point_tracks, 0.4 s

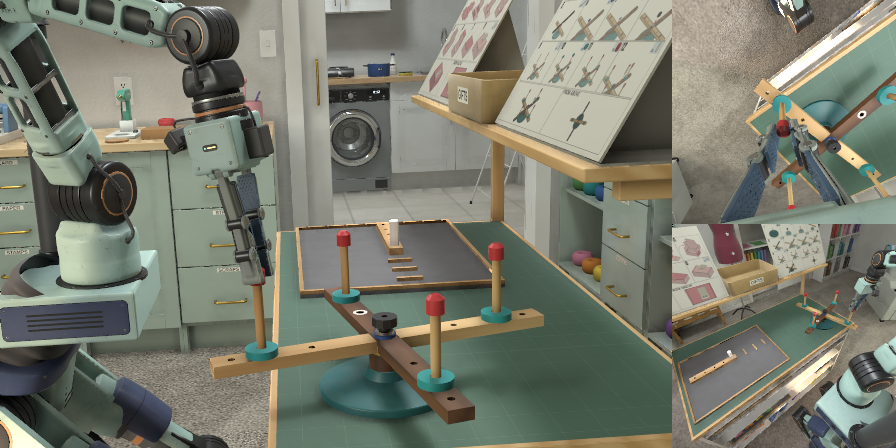R -99 49 982, 20 96 17, 30 -23 93, 19. Base. Camera 1204, -4 -97 -22
0: (232.7, 167.5, 0.962)
1: (248.4, 267.1, 0.964)
2: (260.9, 258.4, 1.001)
base: (0.000, 0.000, 0.000)

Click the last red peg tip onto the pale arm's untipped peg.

0: (233.6, 180.9, 0.966)
1: (250.9, 278.8, 0.973)
2: (260.0, 272.2, 0.999)
